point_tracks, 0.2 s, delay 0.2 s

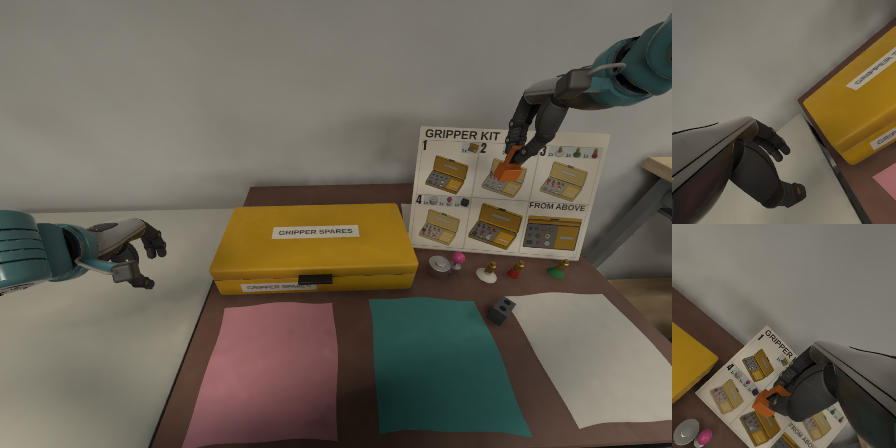R 292 -119 414, 1 63 78, 3 -78 63, 10, tips 14 33 124, 19 56 126, 3 58 125. L -316 73 442, -3 65 76, 19 75 -63, 46, tips 15 -17 124, 22 -78 125, 4 -78 126. Base. Head -14 41. Camera 495, 0 -75 -66
0: (568.4, 67.3, 0.321)
1: (520.2, 154.8, 0.405)
2: (512.7, 143.9, 0.423)
3: (0.014, 0.033, 0.124)
4: (0.019, 0.056, 0.126)
5: (0.003, 0.058, 0.125)
10: (105.7, 219.8, 0.350)
11: (146.0, 282.8, 0.421)
12: (156.0, 249.8, 0.463)
13: (0.015, -0.017, 0.124)
14: (0.022, -0.078, 0.125)
15: (0.004, -0.078, 0.126)
base: (0.000, 0.000, 0.000)
head: (-0.250, 0.720)

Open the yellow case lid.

0: (568.5, 67.2, 0.321)
1: (519.0, 152.9, 0.408)
2: (513.9, 145.5, 0.420)
3: (0.016, 0.057, 0.115)
4: (0.020, 0.040, 0.119)
5: (0.004, 0.053, 0.123)
10: (170.2, 232.7, 0.358)
11: (201.8, 287.3, 0.442)
12: (212.4, 239.9, 0.485)
13: (0.015, -0.004, 0.124)
14: (0.021, -0.089, 0.125)
15: (0.004, -0.089, 0.126)
head: (-0.252, 0.720)
